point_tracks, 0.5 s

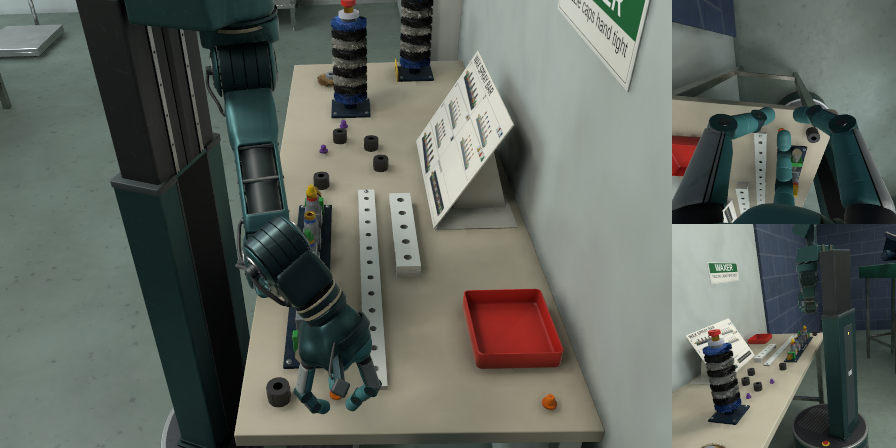R 1 235 899, 3 82 58, -91 -22 36, 26, tips 0 -21 153, 19 11 152, -18 10 152. Base. Camera 895, -3 -81 -58
0: (332.8, 331.7, 0.830)
1: (351.2, 400.2, 0.891)
2: (320.9, 389.6, 0.907)
3: (0.000, -0.021, 0.153)
4: (0.019, 0.011, 0.152)
5: (-0.018, 0.010, 0.152)
base: (0.000, 0.000, 0.000)

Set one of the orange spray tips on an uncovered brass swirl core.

0: (431.2, 322.9, 0.885)
1: (442.1, 387.8, 0.946)
2: (411.8, 378.3, 0.962)
5: (-0.018, 0.011, 0.152)
